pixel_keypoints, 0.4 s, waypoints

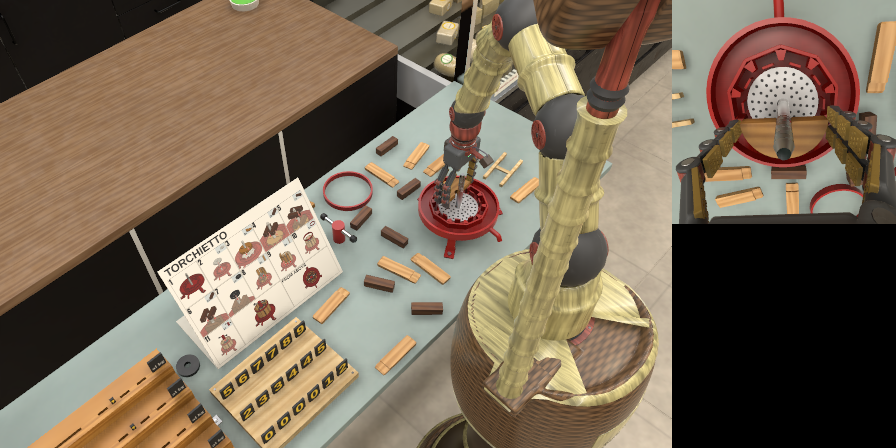R 331 -93 1752, 5 65 76, -72 55 -43, 106. Base. Camera 1415, -5 -65 -76

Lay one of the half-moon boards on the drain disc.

R623401501631431500605466502 B500500500
